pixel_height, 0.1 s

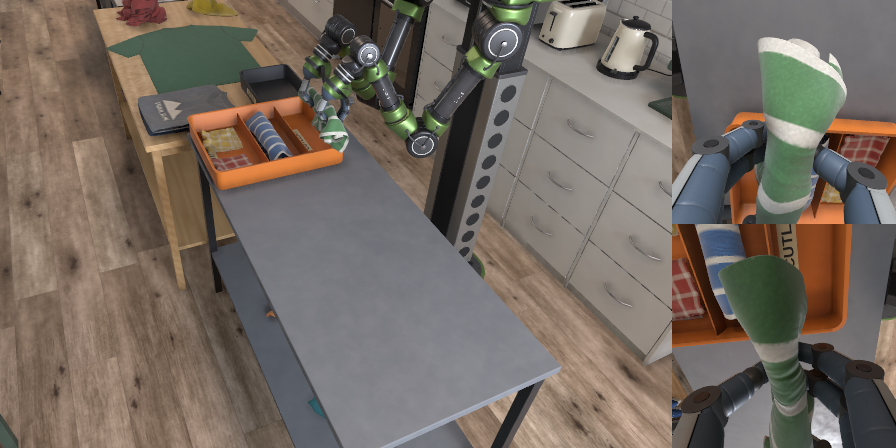R -21 851 1567, -2 99 -11, 92 6 39, 5, tips 0 -12 143, 12 13 145, -12 8 144. L 31 851 1458, -10 99 5, -90 -6 -44, 4, tips 0 11 143, 12 -6 144, -12 -13 145. Base. Camera 1083, 4 65 76, 100 -5 0

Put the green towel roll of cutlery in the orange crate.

R314102232500499500495t500521489i500482492m500488495 L330120233500500500496t500481489i500511494m500518493 B500496500
